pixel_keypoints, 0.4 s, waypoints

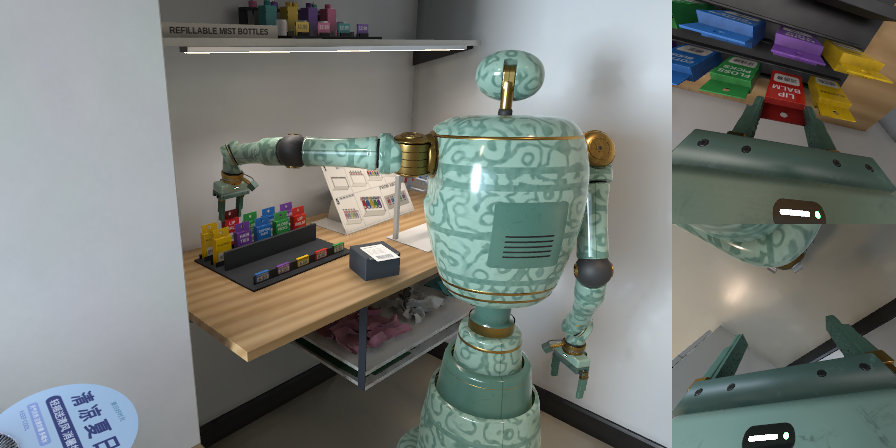R 738 508 1693, -1 94 33, -27 -32 91, 110. L -346 -29 1728, -14 89 44, -69 23 -69, 54. Base. Camera 1500, 1 -94 -33

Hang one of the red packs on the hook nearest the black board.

R734687500742754500715718500 L399387480388442482405436479 B500500500
